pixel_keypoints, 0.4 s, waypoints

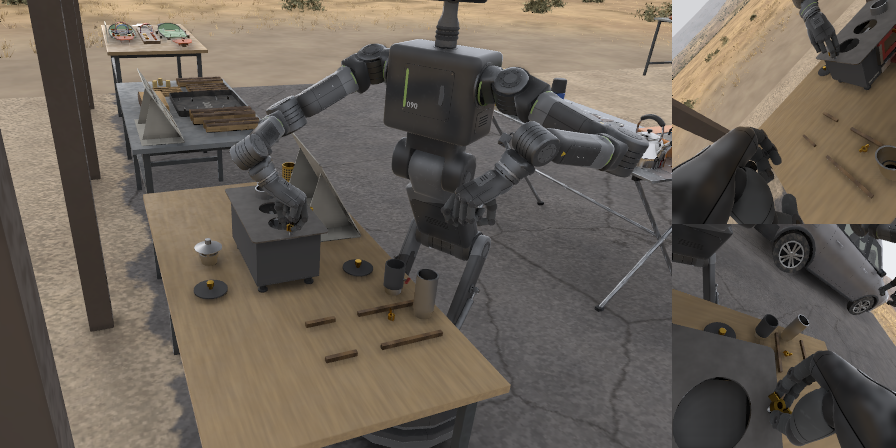R -116 4 1462, -5 90 43, 99 10 -10, 8, tips 15 33 124, 23 57 126, 6 55 125, -10 43 56, -22 42 51. L 282 8 1207, -5 89 46, 99 -1 13, 24, tips 17 -20 107, 16 -73 108, 6 -43 75, -10 -40 66, -22 -39 60. Base. Camera 883, 4 -89 -45

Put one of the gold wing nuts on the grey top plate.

R456437501451500501459502501t503517494i498489495m500493496r500500500l500500500 L638427500t500500500i500499500m500500500r500500500l500499500 B500500500
